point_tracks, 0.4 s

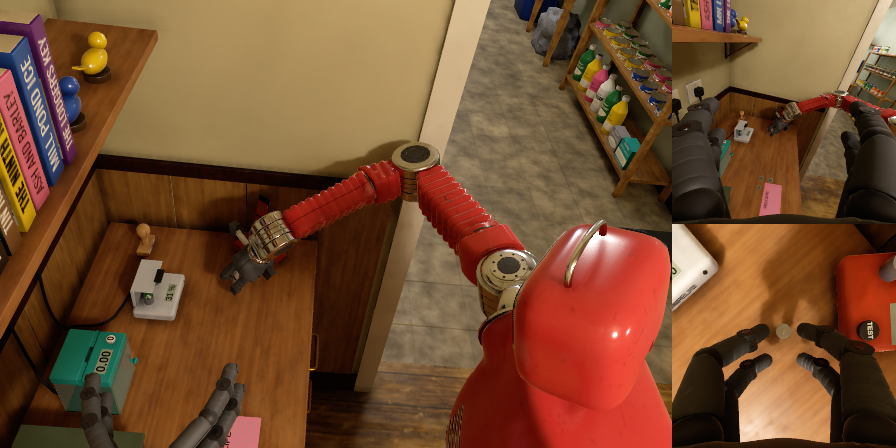R -219 122 1303, -41 43 80, 65 -48 59, 27, tips 18 -22 146, 18 21 146, -18 22 147, -18 -21 147. L -183 178 610, -2 -65 76, 100 -8 -4, 126, tips 18 74 147, 18 -74 147, -18 -74 147, -18 74 147. Camera 1814, 11 -71 -70
0: (255.6, 256.2, 1.207)
1: (232.1, 281.5, 1.289)
2: (247.4, 270.7, 1.317)
3: (0.018, -0.022, 0.146)
4: (0.018, 0.021, 0.146)
5: (-0.018, 0.022, 0.147)
6: (-0.018, -0.021, 0.147)
10: (137.1, 502.9, 0.519)
11: (231.6, 384.0, 0.607)
12: (98.0, 393.1, 0.613)
13: (0.018, 0.074, 0.147)
14: (0.018, -0.074, 0.147)
15: (-0.018, -0.074, 0.147)
16: (-0.018, 0.074, 0.147)

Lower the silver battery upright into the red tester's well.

0: (255.6, 256.0, 1.206)
1: (233.4, 280.4, 1.291)
2: (246.2, 271.4, 1.314)
3: (0.018, -0.017, 0.146)
4: (0.018, 0.017, 0.146)
5: (-0.018, 0.016, 0.147)
6: (-0.018, -0.016, 0.147)
10: (137.2, 503.0, 0.519)
11: (231.8, 384.1, 0.607)
12: (98.1, 393.1, 0.613)
